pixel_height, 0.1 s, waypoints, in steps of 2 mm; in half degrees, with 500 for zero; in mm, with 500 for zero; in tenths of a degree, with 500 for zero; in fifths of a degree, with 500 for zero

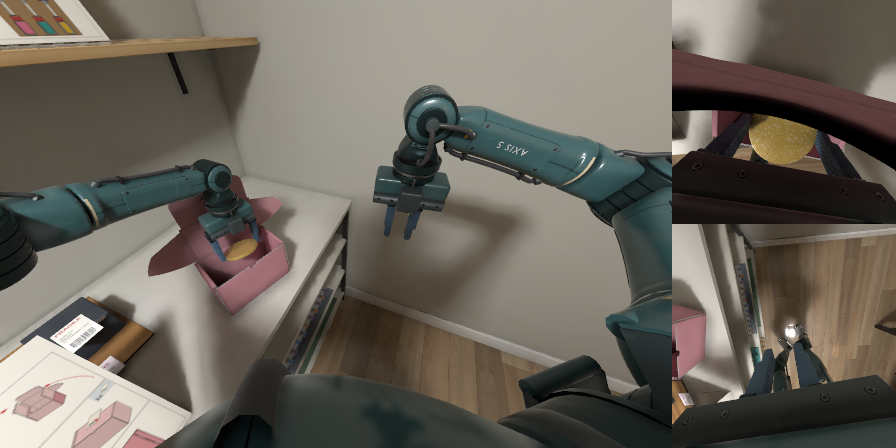R 119 296 318, -1 100 0, 97 1 -23, 27. L -260 442 413, 0 100 -2, 68 1 74, 88. Base. Head -15 41. Camera 1426, 0 66 75, 100 0 0

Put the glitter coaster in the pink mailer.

R397229565 L242262457501500500477 B500500500
